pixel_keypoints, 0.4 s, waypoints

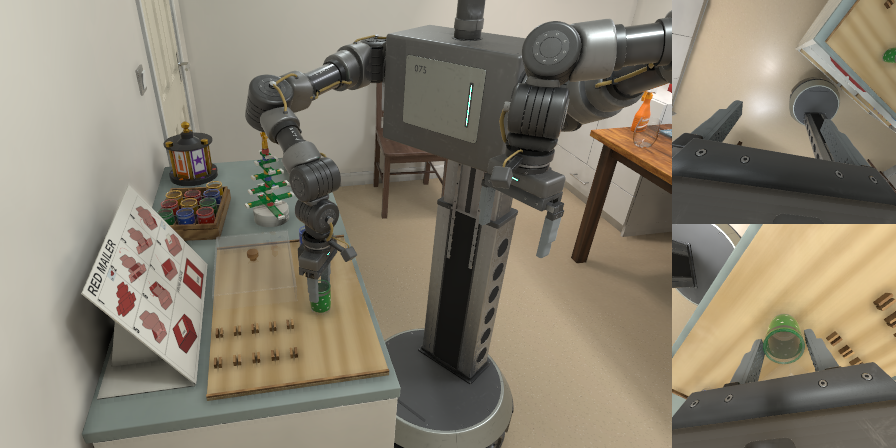R -38 152 1160, 1 85 52, -38 49 -79, 56. L 295 14 821, 1 85 52, -55 -43 72, 110. Base. Camera 801, -1 -85 -52

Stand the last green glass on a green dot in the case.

R481526495488578491477601499 L688413500645487500708538500 B500500500
